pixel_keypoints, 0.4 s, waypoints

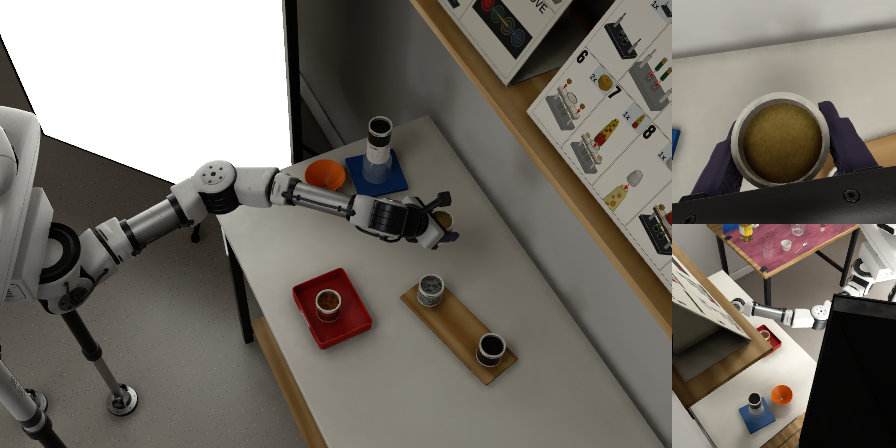R 233 4 1779, 58 7 81, 54 71 -45, 55. Base. Camera 1678, 1 -55 -83

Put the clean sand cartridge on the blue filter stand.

R553397514573394512591424515
